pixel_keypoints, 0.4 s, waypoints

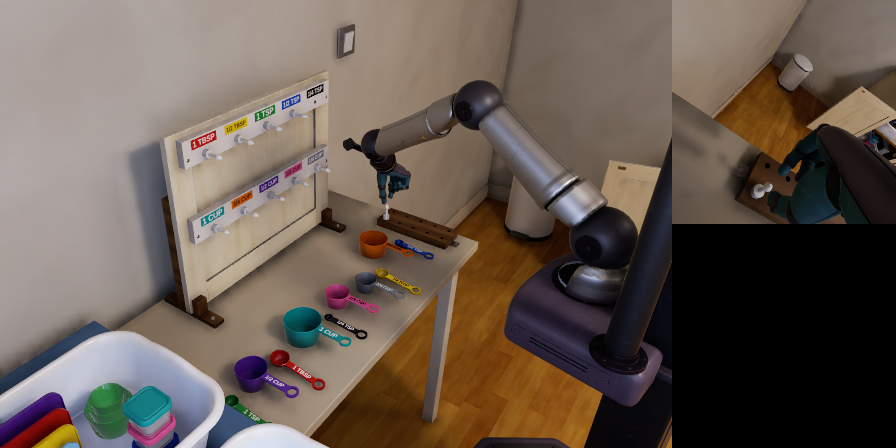R 147 -78 1672, -4 84 53, 58 -42 70, 10, tips 15 29 124, 15 65 125, 7 43 74, -10 40 66, -22 39 60. Base. Camera 904, 1 -85 -52

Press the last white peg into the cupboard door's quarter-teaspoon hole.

R552424517547482518552477514t500500500i500500500m500500500r500500500l500500500 B500500500
